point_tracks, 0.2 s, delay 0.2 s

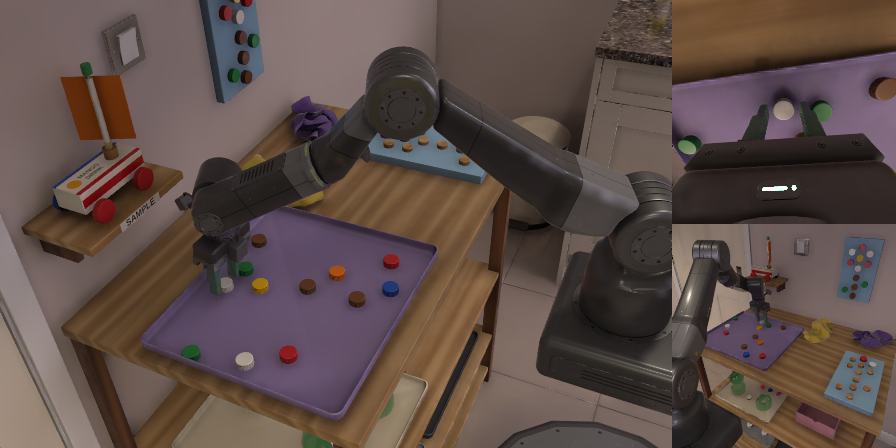R -208 103 1334, -6 75 66, 50 -55 67, 44. Base. Camera 1750, -6 -79 -61
0: (220.6, 230.7, 1.254)
1: (213.1, 288.7, 1.312)
2: (233.6, 268.1, 1.355)
base: (0.000, 0.000, 0.000)

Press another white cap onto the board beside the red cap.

0: (221.0, 232.3, 1.257)
1: (220.0, 283.6, 1.329)
2: (227.7, 275.9, 1.345)
